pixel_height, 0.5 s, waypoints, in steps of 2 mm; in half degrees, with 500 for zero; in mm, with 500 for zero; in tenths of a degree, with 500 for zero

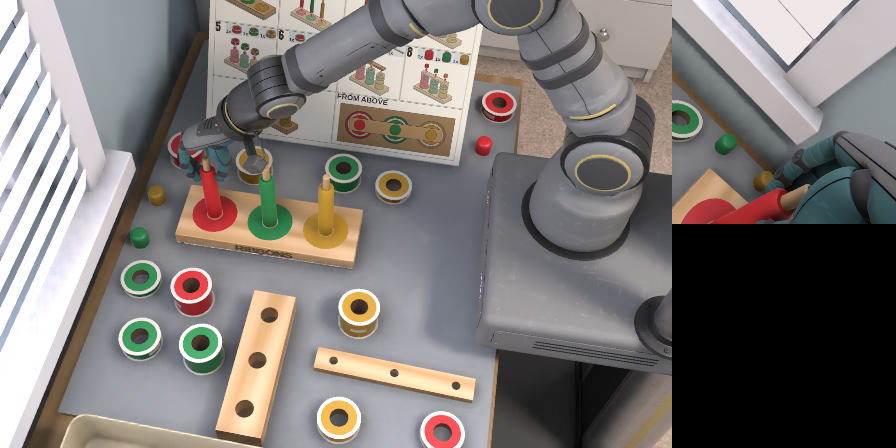R -165 954 734, 1 100 -1, -97 1 23, 17, tips 12 24 105, 20 54 105, 5 53 105. Base. Camera 1848, 1 83 56, 100 -2 0

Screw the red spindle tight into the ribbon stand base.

R207172447501576500483t502512497i499493498m499494498 B500500500
